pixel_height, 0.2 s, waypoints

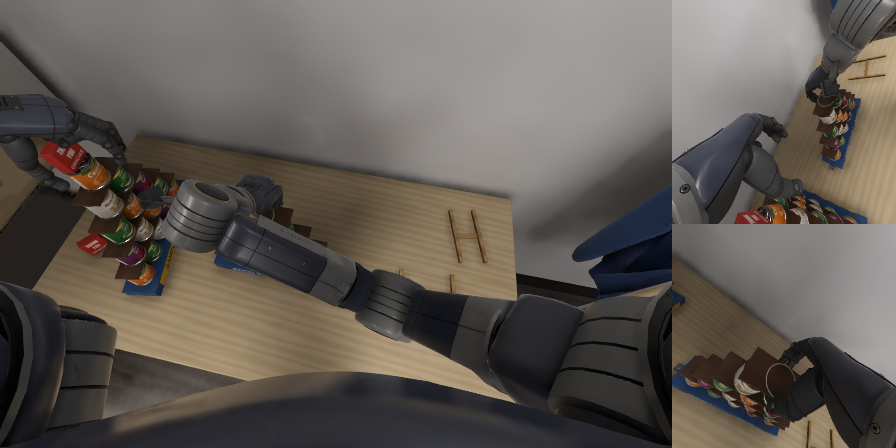R -151 520 284, 0 100 0, 21 0 98, 53, tips 15 13 124, 24 81 125, 7 81 125, -10 43 56, -22 42 51. L -368 363 277, 0 100 0, -78 0 -63, 68, tips 15 -5 124, 24 -88 126, 6 -89 125, -10 -40 66, -21 -39 60. Base. Head 0 63. Camera 812, 0 89 45, 100 0 0

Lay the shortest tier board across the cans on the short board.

R258215288500500500485t501520497i499490499m499489498r500500500l501499501 L088167450500500500501t500500500i500500500m500500500r500500500l500500500 B500500500
